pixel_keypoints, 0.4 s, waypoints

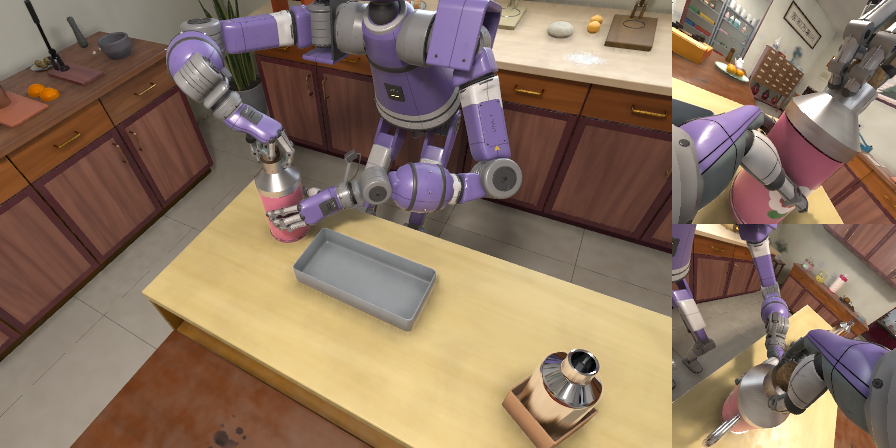R -140 -144 914, 10 67 74, 95 16 -27, 44, tips 16 17 124, 24 75 125, 6 76 125, -10 42 56. L -121 -51 1003, -77 -7 63, 54 -61 59, 95, tips 15 10 124, 21 -101 126, 5 -99 126, -12 -98 122. Base. Camera 786, -10 -67 -73

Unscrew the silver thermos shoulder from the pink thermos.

R424330497426406482447394512t500519496i499491498m500490497r500500500 L487471502461452498437486506t498456502i499531503m500509500r500500500 B500500500
